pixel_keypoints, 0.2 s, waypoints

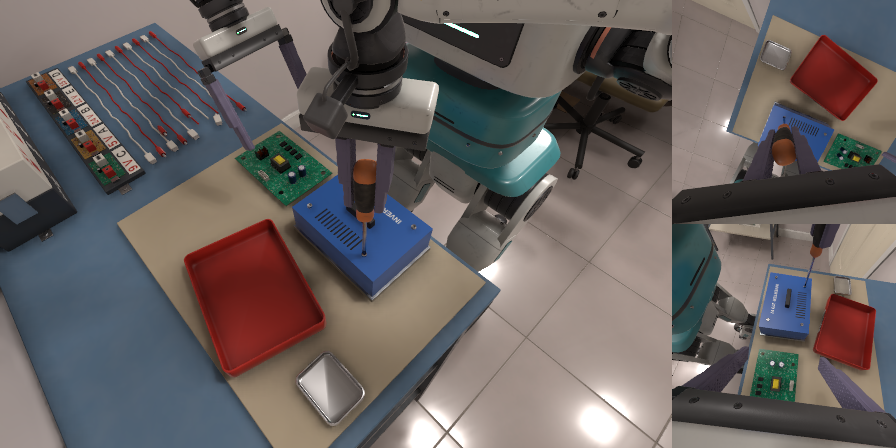R -98 -177 667, 38 79 49, -74 57 -35, 128. L 38 -34 493, 5 57 82, -96 -21 21, 29. Base. Camera 614, -5 -57 -82

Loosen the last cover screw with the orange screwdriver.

R410246500 L530346489521456482536456500 B500500500
